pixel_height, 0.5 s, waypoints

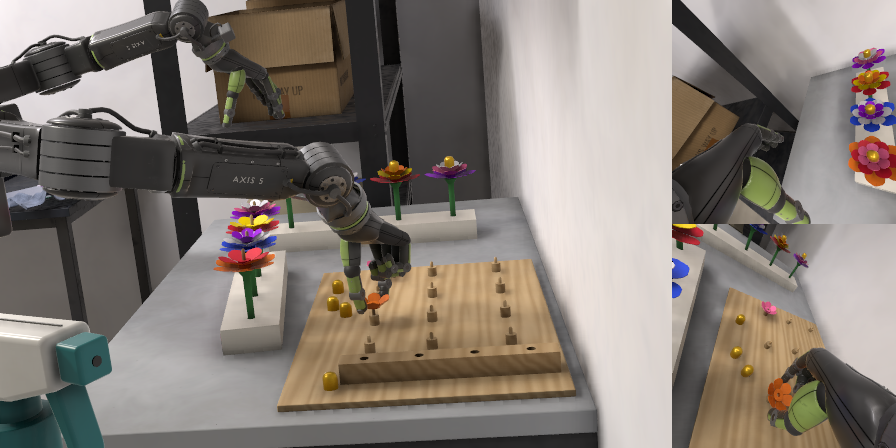R 8 433 1321, 0 100 -1, 58 0 82, 25, tips 15 19 125, 15 74 126, 6 44 72, -10 40 65, -21 39 59. L -184 247 1926, 0 100 0, -80 0 -60, 96, tips 15 12 123, 21 -106 124, 4 -106 125, -13 -107 122, -28 -104 102. Base. Camera 482, -2 24 97, 100 10 0

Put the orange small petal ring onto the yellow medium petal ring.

R345255099500497500497t500502499i500498500m500500500r500500500l500500500 L252116236 B500500500
